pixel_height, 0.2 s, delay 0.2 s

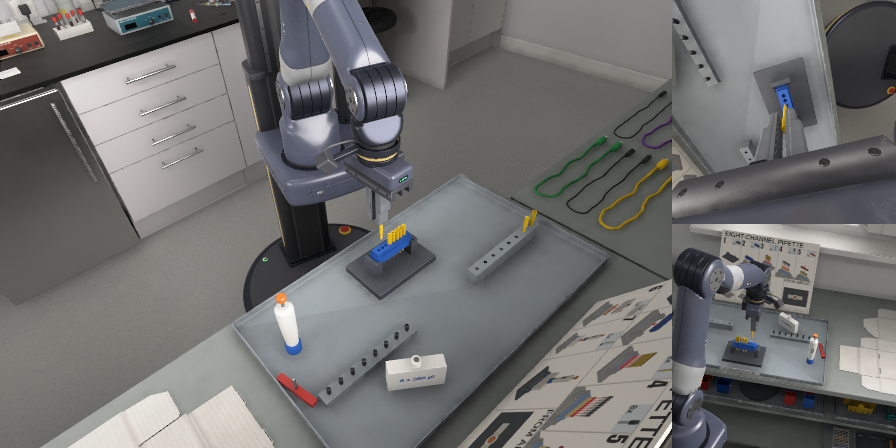R 32 511 573, 0 100 0, -63 -1 78, 7. Base. Camera 669, -5 68 73, 100 8 0

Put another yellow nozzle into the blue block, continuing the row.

R383218139500500500499 B500500500
